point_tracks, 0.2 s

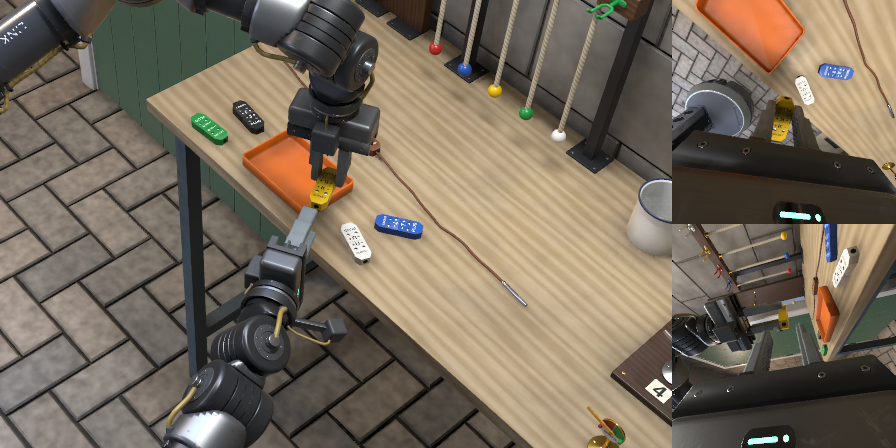R -38 5 1390, 30 -70 65, -7 66 75, 34. L -9 -69 1443, -7 66 75, 95 27 -16, 24. Camera 1163, 7 -66 -75
0: (274.7, 294.7, 1.313)
1: (306.8, 213.0, 1.370)
2: (304.7, 240.0, 1.410)
10: (333.9, 106.5, 1.353)
11: (343.4, 176.5, 1.439)
12: (312.8, 168.0, 1.446)

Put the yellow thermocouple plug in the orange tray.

0: (274.6, 294.4, 1.313)
1: (306.6, 212.7, 1.371)
2: (304.6, 239.7, 1.411)
10: (333.8, 106.4, 1.353)
11: (335.0, 174.2, 1.441)
12: (321.0, 170.3, 1.444)
